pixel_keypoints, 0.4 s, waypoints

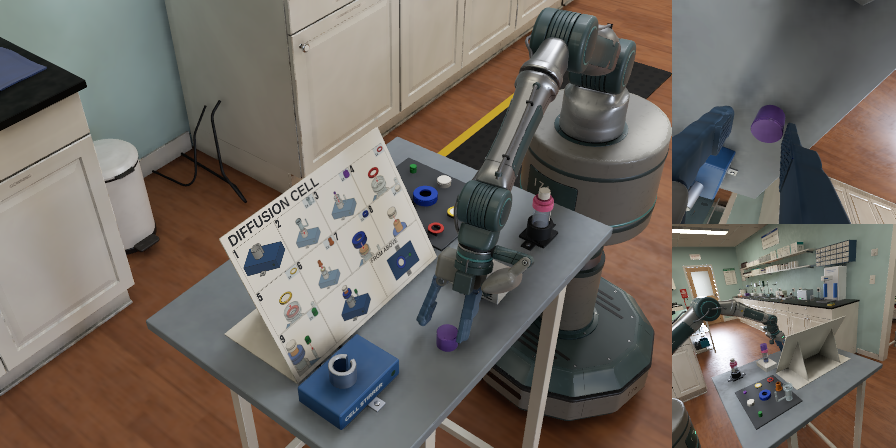R 223 197 1477, -11 92 38, 87 28 -40, 60. Base. Camera 1146, -5 -77 -64

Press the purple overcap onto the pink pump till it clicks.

R633579506601655505641677505 B500500500
